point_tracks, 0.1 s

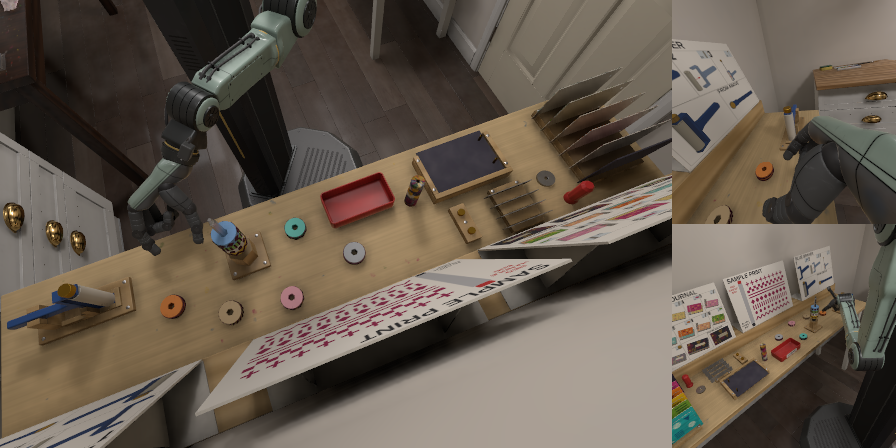R -320 35 664, 21 88 42, -97 26 -5, 44, tips 20 13 149, 19 99 150, 8 52 89, -13 48 79. Base. Camera 740, -4 -36 -93
0: (147.4, 184.6, 0.614)
1: (190.1, 236.6, 0.666)
2: (158.5, 244.9, 0.663)
3: (0.020, 0.013, 0.149)
4: (0.019, 0.099, 0.150)
5: (0.008, 0.052, 0.089)
6: (-0.013, 0.048, 0.079)
base: (0.000, 0.000, 0.000)

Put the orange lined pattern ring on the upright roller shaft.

0: (142.5, 207.3, 0.625)
1: (182.0, 259.0, 0.673)
2: (150.4, 265.5, 0.671)
